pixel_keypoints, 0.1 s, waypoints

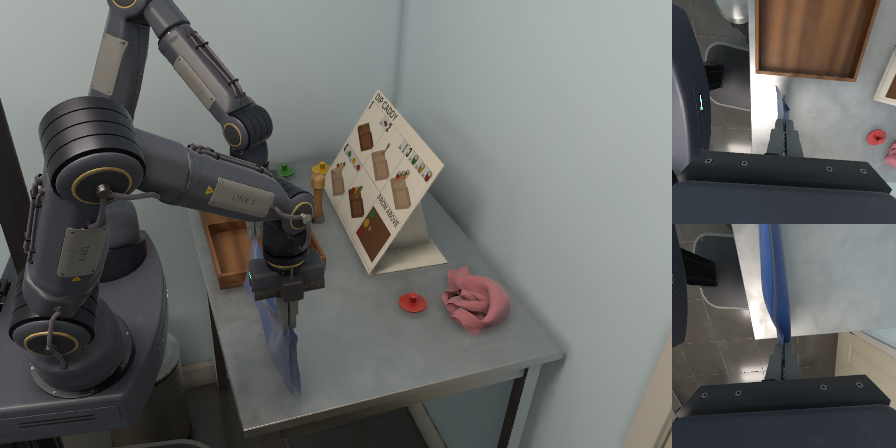R -79 158 1047, -2 83 56, 95 -16 27, 2. L -160 14 1254, -2 83 56, 95 -16 26, 2. Base. Camera 900, 2 -83 -56

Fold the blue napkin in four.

R447555498440645498456640499 L412430499422508499408511498 B500500500
